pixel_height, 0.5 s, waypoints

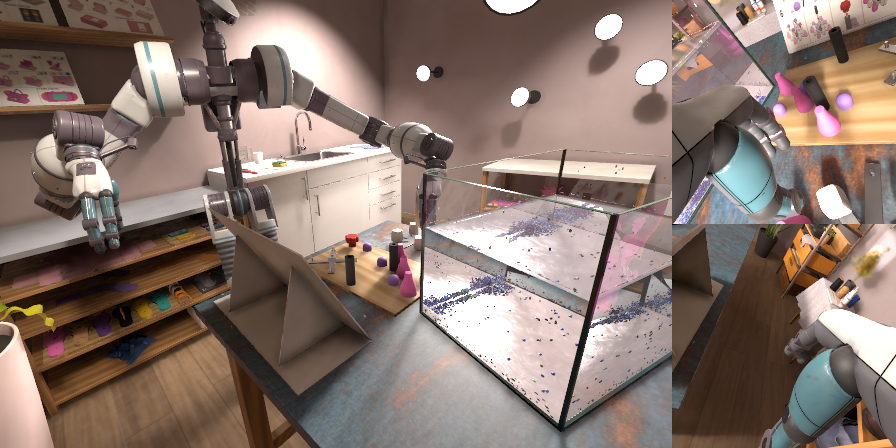R -525 218 643, 0 100 0, 47 0 -88, 119, tips 21 -14 152, 30 130 154, 6 130 155. L 274 352 935, 0 100 0, 29 0 96, 55, tips 21 -20 153, 30 -95 155, 6 -96 155. Camera 470, -2 34 94, 100 7 0

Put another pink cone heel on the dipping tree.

R112231252t500500500i500500500 L405227117500432500501t500500500i500500500m500500500
